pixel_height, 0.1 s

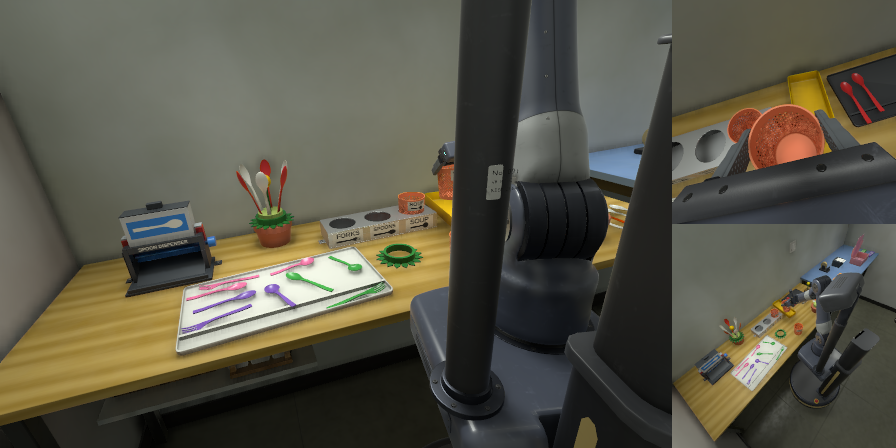R 308 275 987, -11 64 76, 98 -6 20, 81. Base. Camera 468, -4 39 92, 100 9 0

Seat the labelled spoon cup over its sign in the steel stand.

R430162209501502501497 B500500500
